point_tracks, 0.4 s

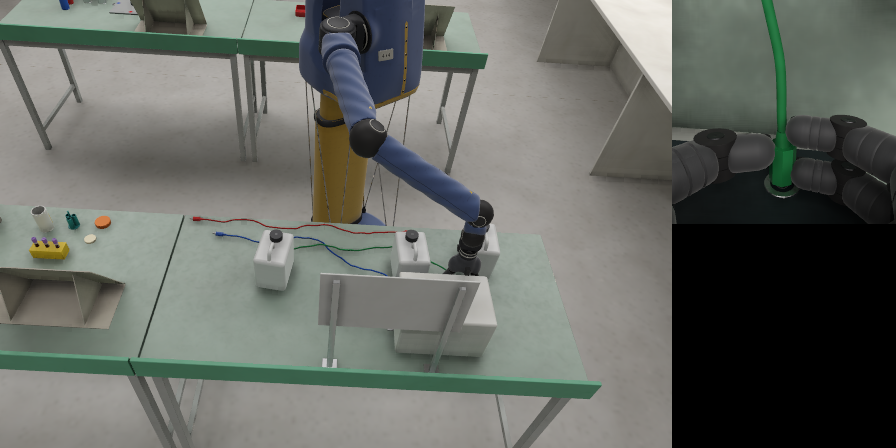R 438 240 1884, -5 77 64, 100 4 3, 7, tips 0 -17 158, 15 10 159, -15 15 159. Base. Camera 1577, 5 -69 -73
0: (462.9, 265.8, 1.807)
1: (452.4, 289.3, 1.884)
2: (459.9, 289.5, 1.884)
3: (0.000, -0.017, 0.158)
4: (0.015, 0.010, 0.159)
5: (-0.015, 0.015, 0.159)
base: (0.000, 0.000, 0.000)

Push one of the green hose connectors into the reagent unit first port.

0: (463.3, 268.8, 1.797)
1: (453.8, 292.3, 1.873)
2: (459.3, 292.5, 1.874)
3: (0.000, 0.001, 0.147)
4: (0.015, -0.005, 0.150)
5: (-0.015, 0.000, 0.151)
